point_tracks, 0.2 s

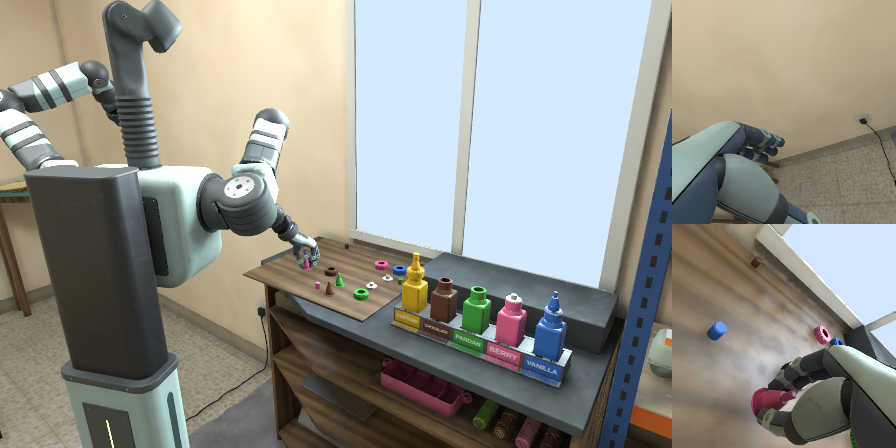R -93 123 1357, 2 95 32, 94 -13 32, 15, tips 13 26 104, 20 54 105, 5 53 105, -9 34 51. L -604 -226 1342, 2 95 32, -10 32 -94, 81, tips 13 10 103, 18 -89 104, 3 -89 105, -11 -90 102. Base. Camera 593, -2 -95 -32
0: (303.3, 226.1, 1.319)
1: (299.5, 263.5, 1.351)
2: (310.3, 261.8, 1.362)
3: (0.013, 0.026, 0.104)
4: (0.020, 0.054, 0.105)
5: (0.005, 0.053, 0.105)
6: (-0.009, 0.034, 0.051)
10: (131.9, 109.1, 1.304)
11: (129.6, 152.0, 1.295)
12: (146.8, 146.8, 1.390)
13: (0.013, 0.010, 0.103)
14: (0.018, -0.089, 0.104)
15: (0.003, -0.089, 0.105)
16: (-0.011, -0.090, 0.102)
base: (0.000, 0.000, 0.000)

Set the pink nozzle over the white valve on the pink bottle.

0: (315.2, 222.0, 1.288)
1: (313.4, 260.0, 1.323)
2: (319.8, 259.0, 1.330)
3: (0.014, 0.034, 0.102)
4: (0.019, 0.049, 0.104)
5: (0.005, 0.049, 0.104)
6: (-0.009, 0.034, 0.049)
10: (132.0, 109.0, 1.304)
11: (129.7, 152.0, 1.295)
12: (146.9, 146.7, 1.390)
